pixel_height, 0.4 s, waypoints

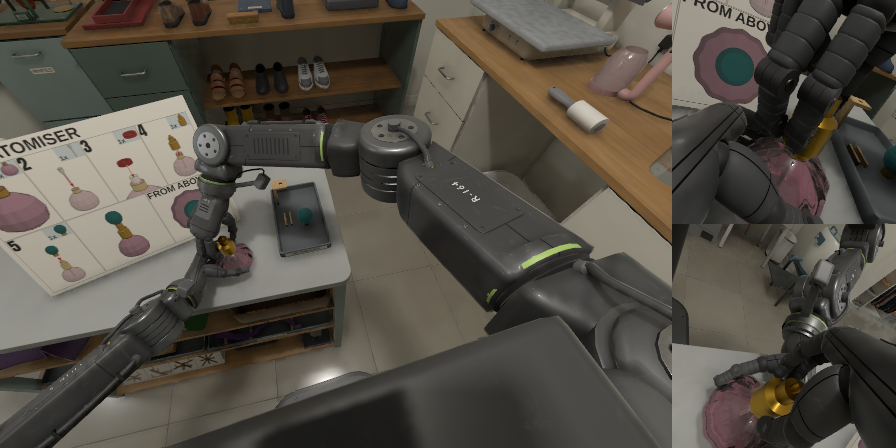R -227 475 281, 0 100 -1, -44 -1 -90, 35, tips 13 17 104, 20 65 105, 5 64 105, -8 33 55, -18 33 50. L -222 532 285, 74 46 49, 55 0 -83, 67, tips 13 2 104, 18 -75 105, 3 -80 105, -10 -79 102, -23 -74 92. Base. Camera 567, 0 82 57, 100 0 0

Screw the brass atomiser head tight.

R224244093501510500493t500499500i500492500m500492500r500500500l501500500 L236255034500497500485t496475499i499514499m500509500r501505500l500500501 B500500500
